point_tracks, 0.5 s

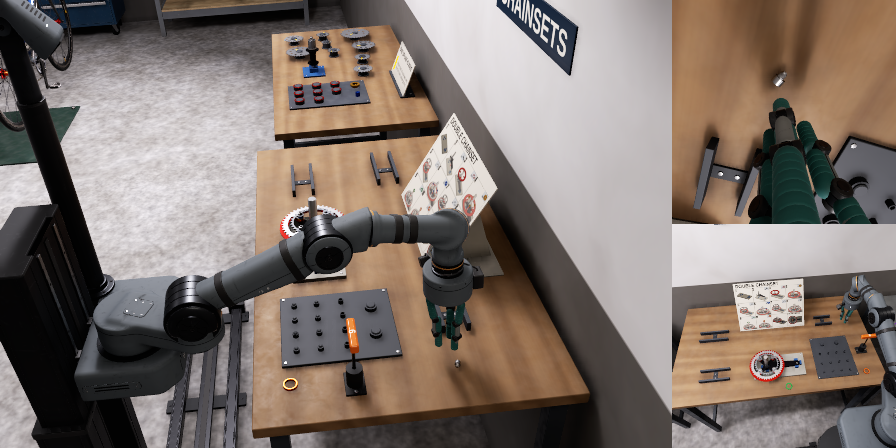R 243 251 1408, 10 81 57, -38 56 -73, 24. Base. Camera 1070, -5 -82 -57
0: (446.6, 296.8, 1.339)
1: (449.2, 331.1, 1.424)
2: (444.0, 345.2, 1.392)
base: (0.000, 0.000, 0.000)

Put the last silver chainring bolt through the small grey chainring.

0: (458.6, 306.4, 1.322)
1: (460.1, 340.4, 1.407)
2: (456.9, 355.2, 1.374)
